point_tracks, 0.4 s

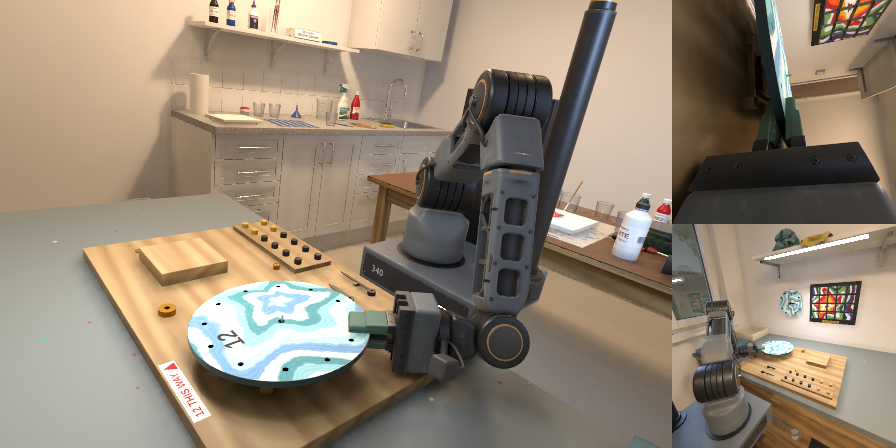R 28 141 576, -100 -7 -1, 7 -94 -33, 8. Base. Camera 393, 12 -93 -33
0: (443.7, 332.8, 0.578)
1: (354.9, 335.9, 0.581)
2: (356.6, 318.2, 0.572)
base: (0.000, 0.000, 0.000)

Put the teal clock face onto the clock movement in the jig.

0: (443.0, 330.8, 0.577)
1: (354.5, 334.6, 0.581)
2: (355.1, 321.9, 0.574)
